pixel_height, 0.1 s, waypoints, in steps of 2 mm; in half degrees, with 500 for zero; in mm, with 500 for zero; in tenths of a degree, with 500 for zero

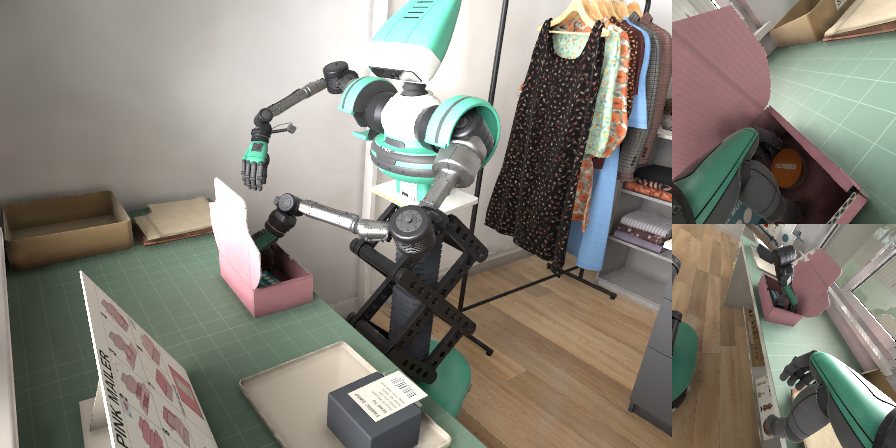R -231 540 1601, 1 100 0, -13 0 -99, 51, tips 15 14 125, 21 80 125, 4 80 125, -12 80 122, -27 82 109. L -203 663 1211, -1 100 0, 96 1 28, 75, tips 15 -2 124, 21 -91 126, 4 -92 125, -13 -90 121, -27 -92 108. Base. Camera 1440, 1 39 92, 100 -3 0

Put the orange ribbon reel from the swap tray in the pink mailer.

R260183450500500500501t500500500i501501500m500500500r500500500l500500500 L251268394500500500482t501484500i500506501m500505500r500501500l500499500 B501500500
